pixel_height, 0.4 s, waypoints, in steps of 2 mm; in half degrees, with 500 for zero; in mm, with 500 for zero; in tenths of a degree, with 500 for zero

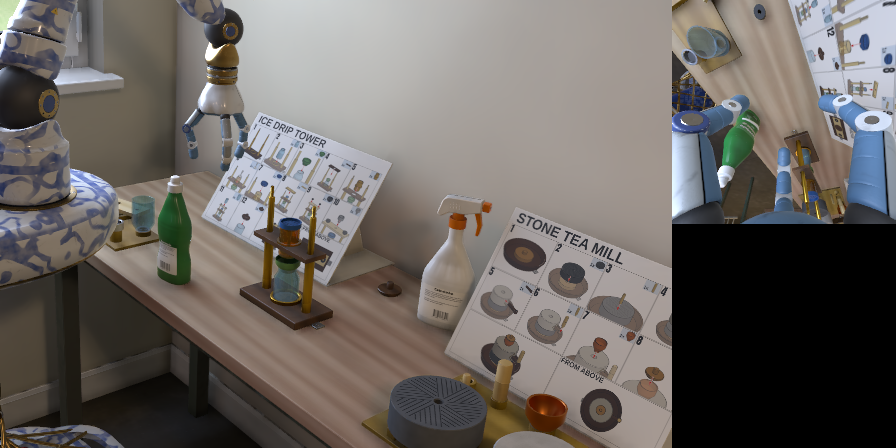R -187 540 1649, 0 100 -1, 98 -1 -19, 87, tips 0 -52 147, 45 26 147, -44 26 147. Base. Camera 1441, 3 37 93, 100 -8 0

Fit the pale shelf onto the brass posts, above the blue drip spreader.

R183155436501446500501t500499500i501500500m500500500 B500500500
